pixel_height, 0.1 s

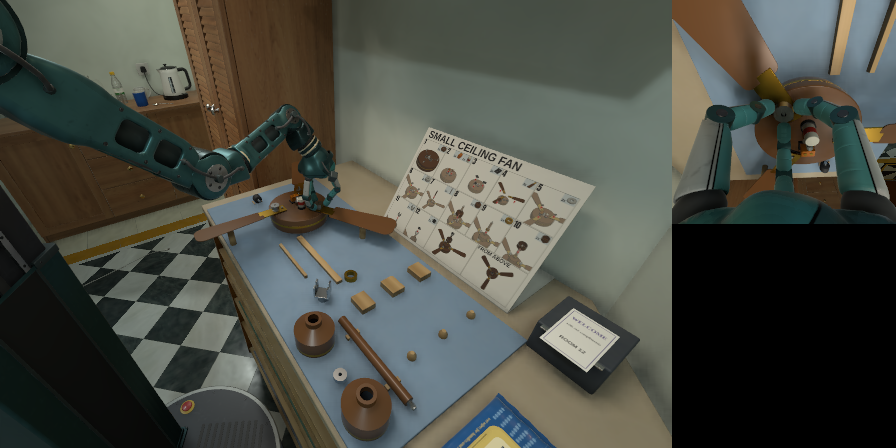R -62 476 779, -1 100 0, -100 -1 0, 26, tips 0 -22 151, 19 11 151, -18 11 151. Base. Camera 566, -1 58 81, 100 2 0

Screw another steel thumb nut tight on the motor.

R318201090500454499504t500498501i502501501m498501501
